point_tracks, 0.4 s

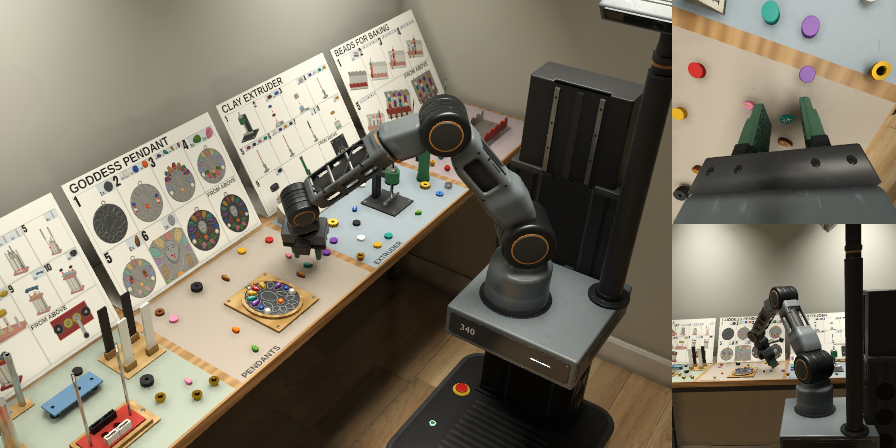R -62 57 1810, 7 52 85, 99 8 -13, 38. Base. Camera 1879, 0 -83 -56
0: (302.1, 220.7, 1.708)
1: (295.0, 247.1, 1.814)
2: (320.1, 249.3, 1.806)
base: (0.000, 0.000, 0.000)

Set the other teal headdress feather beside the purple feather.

0: (302.0, 223.1, 1.710)
1: (296.9, 249.4, 1.815)
2: (318.5, 251.3, 1.809)
